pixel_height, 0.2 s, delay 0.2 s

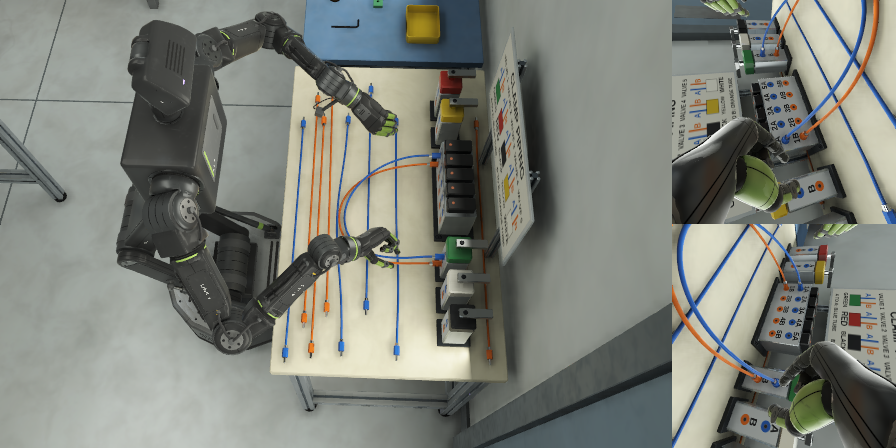R 126 1458 574, 69 65 -31, 41 -1 91, 14, tips 15 26 124, 15 67 125, 7 43 74, -10 40 66, -21 40 59. L 137 1461 980, 72 63 27, -35 0 94, 14, tips 15 -27 124, 15 -67 126, 7 -44 74, -10 -41 66, -21 -39 59. Base. Camera 1607, -1 91 42, 100 1 0

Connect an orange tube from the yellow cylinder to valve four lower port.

R371266142500537499499t500499500i500500500m500500501r500500500l500499501 L371107138500463499499t500500500i500500500m500500500r500500500l500500499 B500500500
